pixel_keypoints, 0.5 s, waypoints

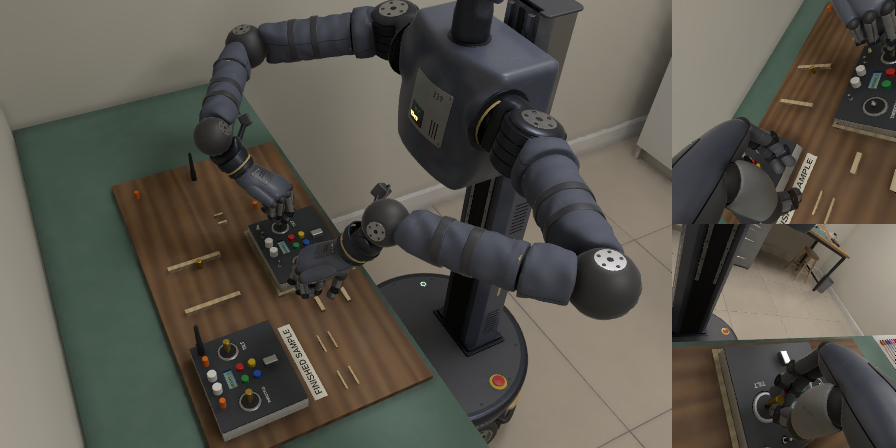R -120 -16 1375, 6 72 69, 94 18 -27, 2, tips 15 37 124, 24 56 126, 6 52 125, -10 43 56, -22 42 51. L -28 115 1148, -1 72 69, 98 13 -12, 23, tips 15 -28 125, 23 -66 126, 7 -66 125, -10 -40 66, -22 -39 60. Base. Camera 1018, 1 -72 -69

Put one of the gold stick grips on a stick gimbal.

R435419503439485502445490500t502510497i498493497m500498499r499500500l500500500 L483525500493600500472596500t500500500i500499500m500499500r500500499l500500500 B500500500
